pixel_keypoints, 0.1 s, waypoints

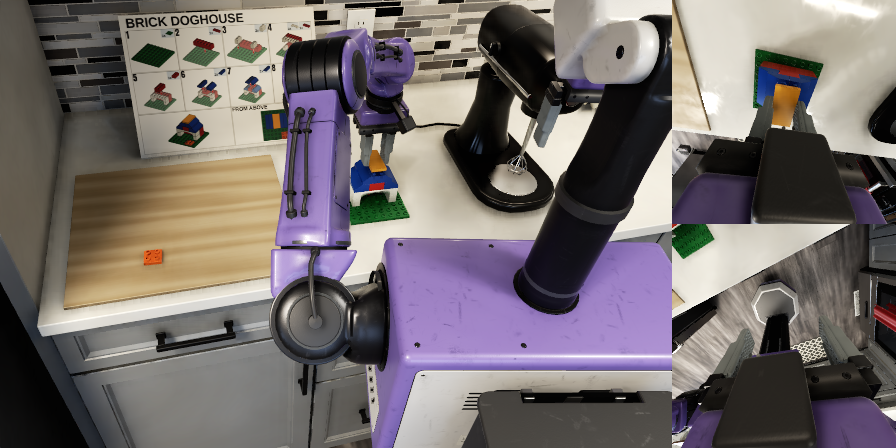R 361 -131 848, -7 72 69, 100 2 7, 94. L 79 -137 1139, -7 72 69, 96 -13 23, 31. Base. Camera 795, 7 -72 -69

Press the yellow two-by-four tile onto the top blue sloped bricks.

R767261499 L545329507547403506529406508 B500500500
